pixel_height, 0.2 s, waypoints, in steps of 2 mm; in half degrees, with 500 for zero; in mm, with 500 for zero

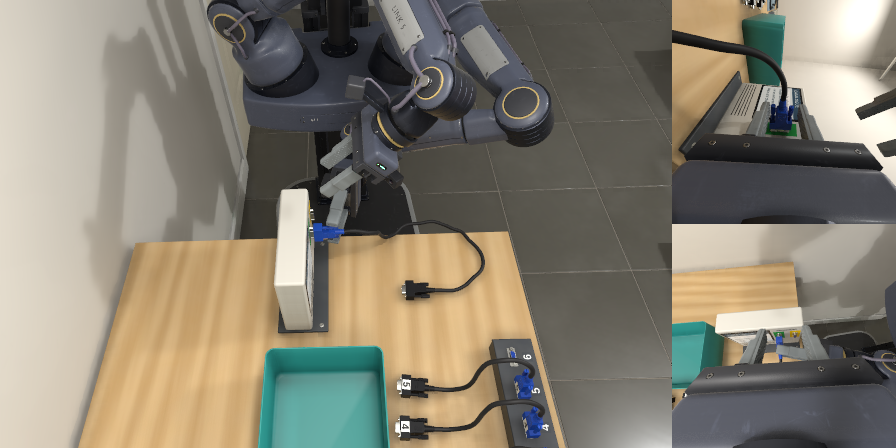R -33 592 549, -71 70 0, -1 -1 100, 50. L -32 719 539, -24 0 -97, 0 -100 -1, 40. Camera 1632, -3 79 61, 100 4 0

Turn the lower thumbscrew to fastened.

R329174520500500500500 L333233460
